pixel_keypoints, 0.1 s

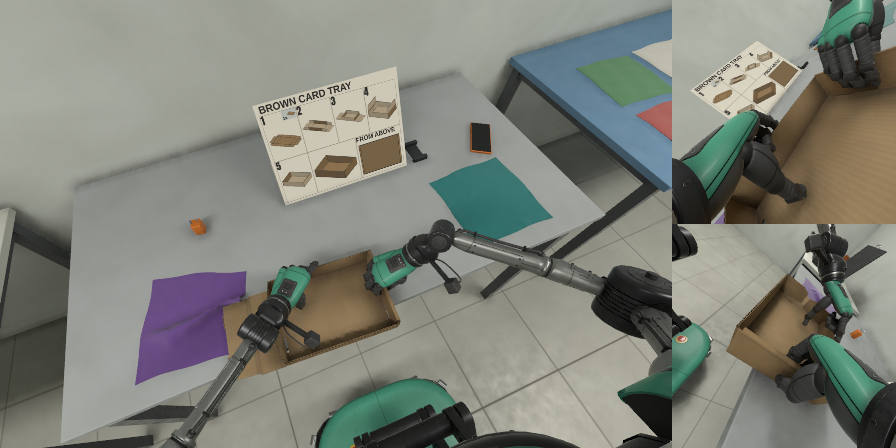R 121 165 795, -3 53 85, -95 25 -19, 3, tips 16 42 122, 20 59 125, 5 60 125, -12 61 121, -28 61 109. L -70 152 804, 18 18 97, -31 94 -12, 65, tips 16 8 122, 16 -100 125, 6 -44 74, -10 -40 66, -21 -39 59. Base. Camera 1601, -4 -51 -86

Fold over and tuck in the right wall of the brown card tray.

R554567502548594501543596503t500504498i500498499m500499500 L458590509467608509476570507t496499500i501508502m500500500r500500500l500500499 B500500500
